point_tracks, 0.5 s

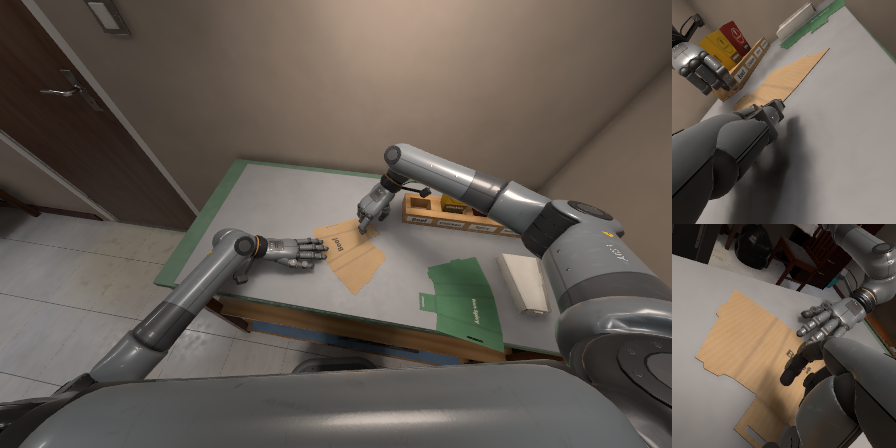R 114 1 719, 0 58 81, -84 44 -31, 37, tips 17 9 115, 27 83 116, 6 43 74, -13 41 66. L -126 130 714, 18 53 83, -95 32 1, 29, tips 58 -103 74, 33 -142 97, 6 -154 100, -22 -144 97. Base. Camera 631, 0 -59 -81
0: (376.1, 198.3, 0.621)
1: (377.6, 219.5, 0.728)
2: (363.4, 227.3, 0.710)
3: (0.017, 0.009, 0.115)
4: (0.027, 0.083, 0.116)
5: (0.006, 0.043, 0.074)
6: (-0.013, 0.041, 0.066)
10: (280.8, 247.2, 0.614)
11: (288.1, 266.2, 0.714)
12: (302.5, 261.4, 0.713)
13: (0.058, -0.103, 0.074)
14: (0.033, -0.142, 0.097)
15: (0.006, -0.154, 0.100)
16: (-0.022, -0.144, 0.097)
base: (0.000, 0.000, 0.000)

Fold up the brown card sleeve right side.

0: (376.8, 198.2, 0.624)
1: (380.2, 224.0, 0.719)
2: (362.4, 222.5, 0.723)
5: (0.006, 0.044, 0.074)
6: (-0.013, 0.040, 0.066)
10: (282.2, 248.0, 0.619)
11: (289.9, 266.6, 0.718)
12: (299.9, 263.5, 0.719)
13: (0.057, -0.103, 0.074)
14: (0.033, -0.141, 0.099)
15: (0.006, -0.145, 0.110)
16: (-0.022, -0.143, 0.098)
